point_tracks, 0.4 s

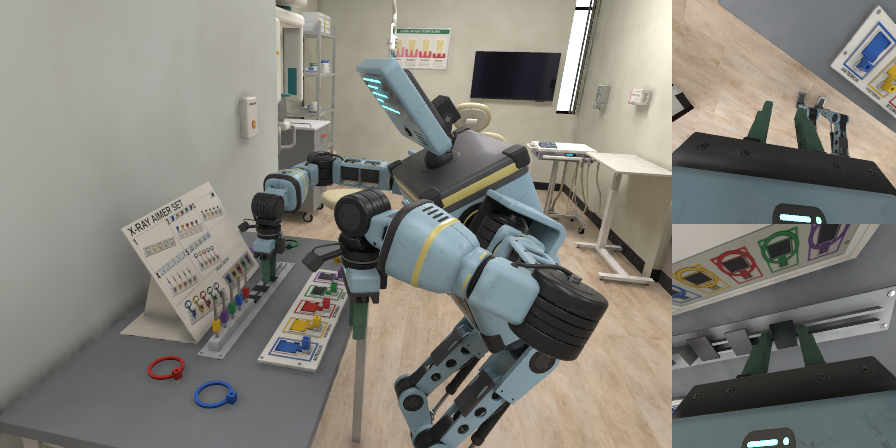R -192 147 1301, -3 94 33, 22 -31 92, 37. L 37 178 793, -3 94 33, -12 -33 94, 32. Base. Camera 605, 3 -94 -33
0: (267.6, 235.2, 1.262)
1: (264.6, 278.5, 1.275)
2: (271.7, 270.1, 1.327)
10: (359.2, 261.8, 0.753)
11: (353.5, 316.7, 0.817)
12: (358.3, 332.8, 0.768)
base: (0.000, 0.000, 0.000)

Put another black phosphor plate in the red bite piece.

0: (267.2, 235.5, 1.262)
1: (265.3, 278.0, 1.280)
2: (271.0, 271.2, 1.323)
10: (359.3, 262.0, 0.753)
11: (353.6, 316.8, 0.817)
12: (358.4, 333.0, 0.768)
